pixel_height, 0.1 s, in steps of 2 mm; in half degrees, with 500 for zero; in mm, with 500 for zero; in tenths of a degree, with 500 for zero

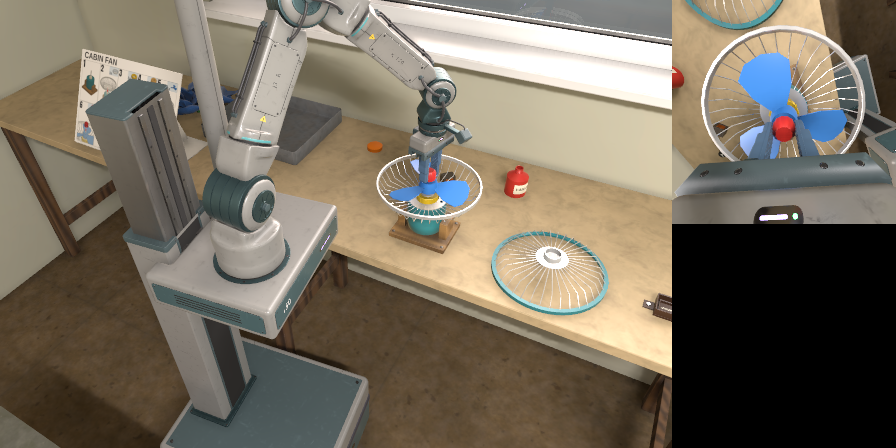R 185 796 1068, 0 100 0, -71 0 -71, 31. Base. Camera 1753, -3 66 75, 100 5 0

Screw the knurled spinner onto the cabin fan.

R429173478499560500469 B500500500
